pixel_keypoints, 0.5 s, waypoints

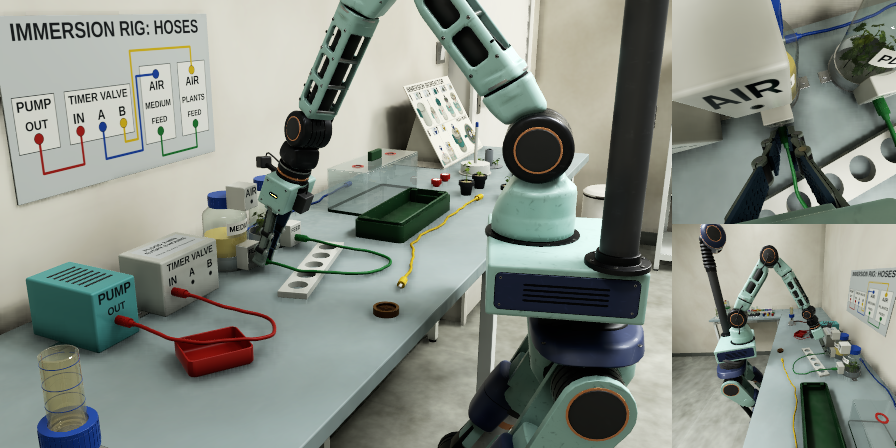R -143 60 1389, -33 83 46, 48 -27 83, 13. Base. Camera 495, -1 -96 -29

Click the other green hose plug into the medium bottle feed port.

R440466504419542509424537501
